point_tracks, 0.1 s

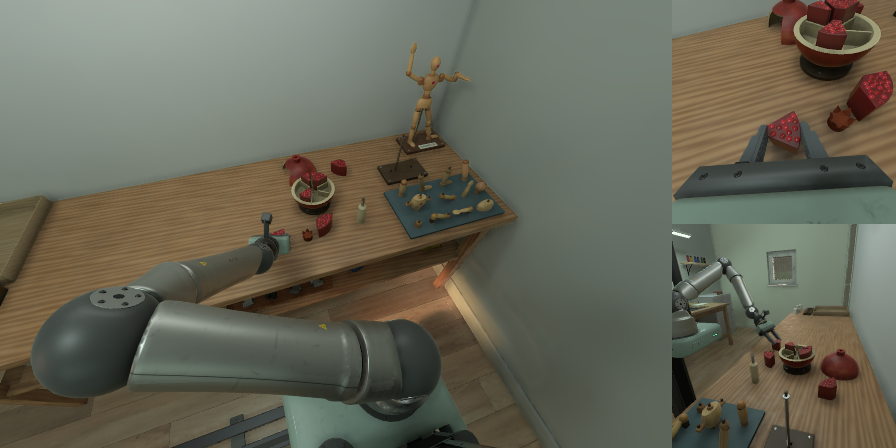R -192 42 833, -1 -19 98, 100 -2 1, 44. Camera 736, 0 -61 -79
0: (267.3, 245.8, 0.716)
1: (266.8, 236.0, 0.833)
2: (286.4, 235.7, 0.834)

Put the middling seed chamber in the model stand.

0: (267.1, 245.2, 0.713)
1: (268.1, 235.4, 0.831)
2: (284.7, 235.2, 0.831)
